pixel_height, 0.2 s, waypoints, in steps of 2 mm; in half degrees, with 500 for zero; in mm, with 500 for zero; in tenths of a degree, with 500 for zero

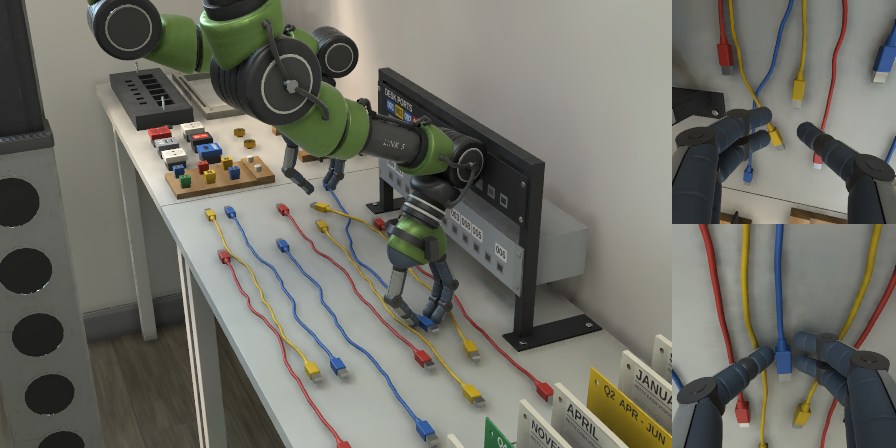R 106 710 1159, 8 99 -7, 87 -4 50, 17, tips 0 -17 145, 12 17 146, -12 17 146. L -49 642 1502, 16 98 8, -93 18 -33, 22, tips 0 20 145, 12 -19 147, -12 -19 147. Base. Camera 1527, -1 43 90, 100 3 0

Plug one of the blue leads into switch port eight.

R422316407500500499505t500496502i500500500m500500500 L318181442500500500499t500500500i500500500m500500500 B500500500
